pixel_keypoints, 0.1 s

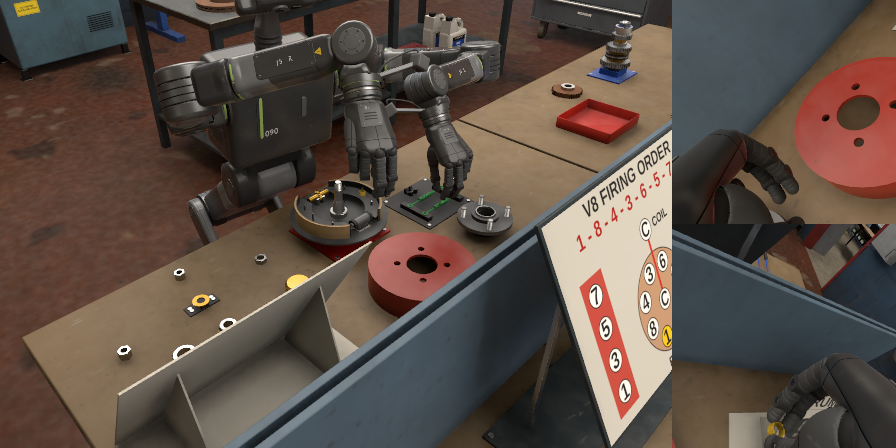R 71 -62 960, 3 82 57, 19 56 -81, 7, tips 15 36 125, 24 58 125, 6 58 126, -10 42 57, -22 41 52. L 227 -73 1261, 2 82 57, -46 -50 73, 18, tips 15 -30 125, 23 -63 125, 6 -63 125, -10 -40 66, -21 -39 59. Base. Camera 1639, -3 -81 -58

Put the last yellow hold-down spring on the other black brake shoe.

R532377553530466546533475553t500507498i499497499m500496498r500500500l501499501 L609372500598440502610455498t500500500i500500500m500500500r500500500l500500500 B500500500
